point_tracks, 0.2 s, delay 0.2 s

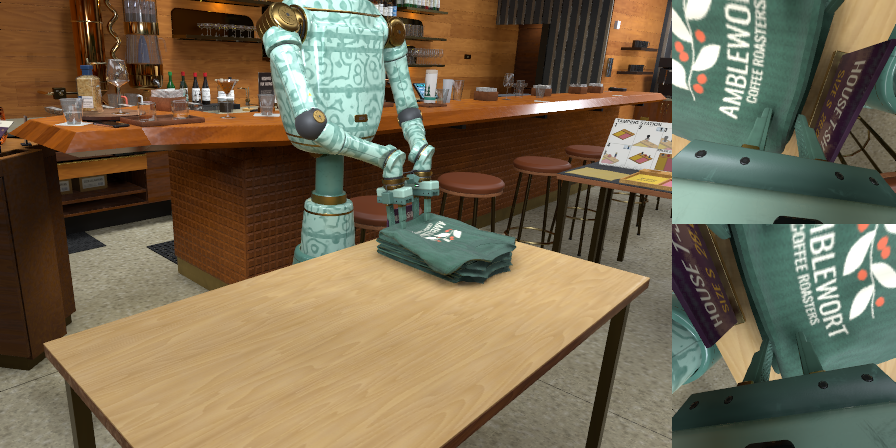R 195 3 1707, 12 97 23, 69 9 -72, 33. L 286 -24 1799, 2 99 15, -69 -10 71, 33. Base. Camera 597, 3 -95 -30
0: (392.9, 186.7, 1.679)
1: (390.1, 223.1, 1.726)
2: (403.1, 224.5, 1.688)
10: (420.5, 179.9, 1.780)
11: (414.0, 215.1, 1.818)
12: (426.9, 216.5, 1.780)
base: (0.000, 0.000, 0.000)

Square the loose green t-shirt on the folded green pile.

0: (392.3, 184.0, 1.676)
1: (389.4, 220.4, 1.724)
2: (402.4, 221.9, 1.686)
10: (420.8, 177.1, 1.782)
11: (414.0, 212.4, 1.818)
12: (426.9, 213.7, 1.780)
